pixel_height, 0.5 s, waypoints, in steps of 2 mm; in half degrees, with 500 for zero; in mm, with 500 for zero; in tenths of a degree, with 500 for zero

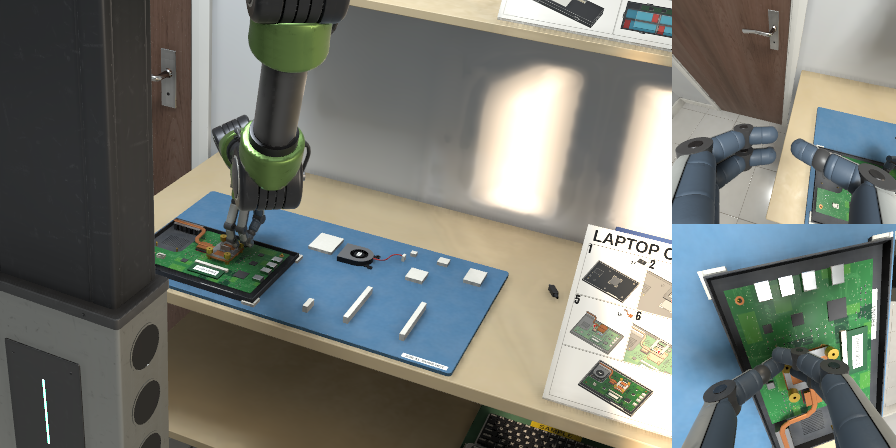R -115 959 1694, -8 99 -14, -52 -16 -84, 0, tips 0 -8 143, 12 -3 141, -12 13 147. L -410 707 1785, 16 69 71, 97 2 -24, 12, tips 0 15 129, 12 -14 130, -12 -14 131. Base. Camera 1854, 3 47 88, 100 -7 0

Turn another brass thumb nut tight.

R243240447500515500500t500524486i500490494m500474487 L100095573t500499500i500500500m500501500 B500500500
